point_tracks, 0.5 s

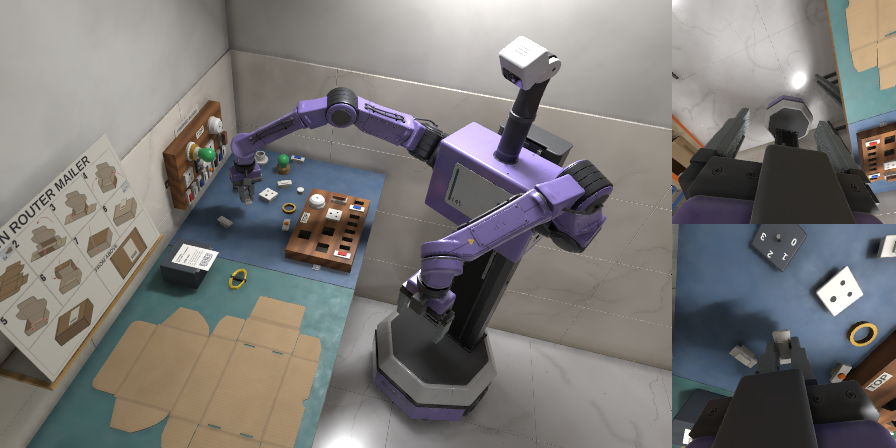R -304 -93 1636, -8 72 69, 91 -22 34, 21. L 189 218 1078, -7 72 69, -69 -54 48, 94. Base. Camera 1162, 7 -72 -69
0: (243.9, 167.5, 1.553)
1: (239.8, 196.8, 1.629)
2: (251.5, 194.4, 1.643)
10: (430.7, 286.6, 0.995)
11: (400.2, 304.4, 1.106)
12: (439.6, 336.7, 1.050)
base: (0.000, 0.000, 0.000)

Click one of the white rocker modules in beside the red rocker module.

0: (279.5, 180.3, 1.507)
1: (277.4, 209.9, 1.584)
2: (282.2, 207.4, 1.595)
10: (430.6, 286.6, 0.995)
11: (400.1, 304.4, 1.105)
12: (439.5, 336.7, 1.050)
